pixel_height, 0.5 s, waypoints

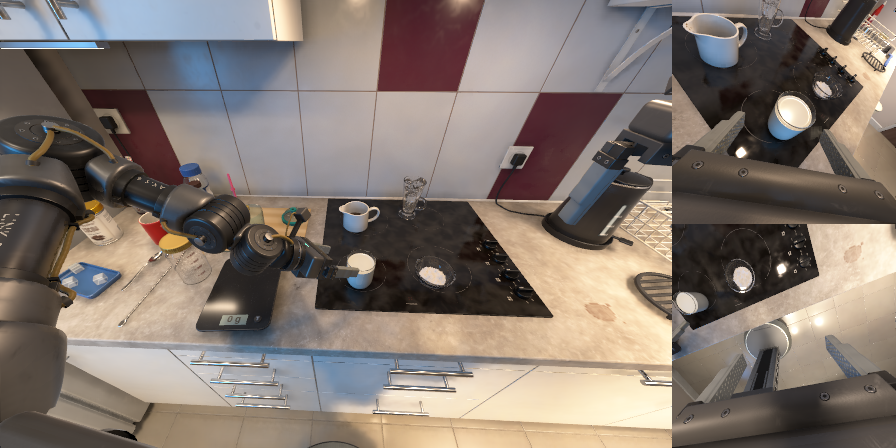R 351 163 212, 0 100 0, 98 0 -19, 110. L 6 412 368, 72 57 40, 58 -18 -80, 104. Base. Head 11 39. Camera 513, 0 63 78, 100 0 0

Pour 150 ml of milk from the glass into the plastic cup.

R629217350 L336268091521516505500 B500500500
